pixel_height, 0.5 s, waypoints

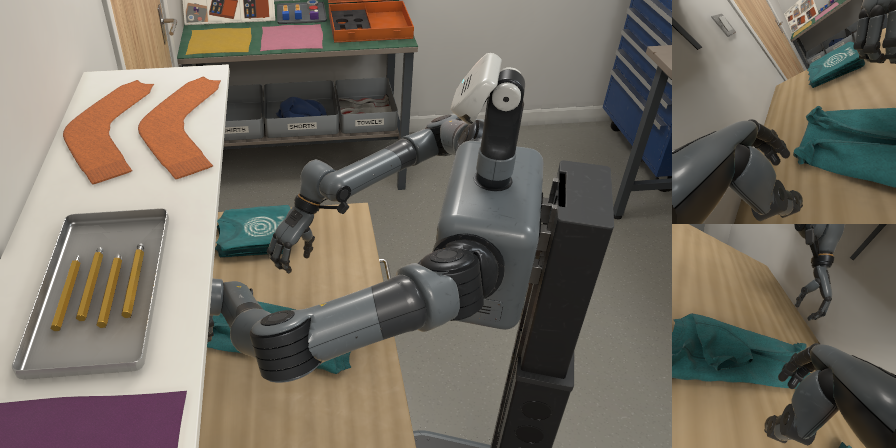R -118 1146 1250, 1 100 2, -73 2 -68, 50, tips 17 14 123, 27 80 125, 6 80 125, -16 80 121. L -319 1133 1019, 1 100 0, 56 0 -83, 47, tips 17 -15 123, 26 -78 125, 6 -79 125, -15 -79 121. Base. Camera 1273, -1 64 77, 100 2 0

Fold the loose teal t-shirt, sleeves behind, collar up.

R267245140498528502501t500500500i500500500m500500500r500500500 L200325139500498500500t500500500i500500500m500501500r500500500 B500500500
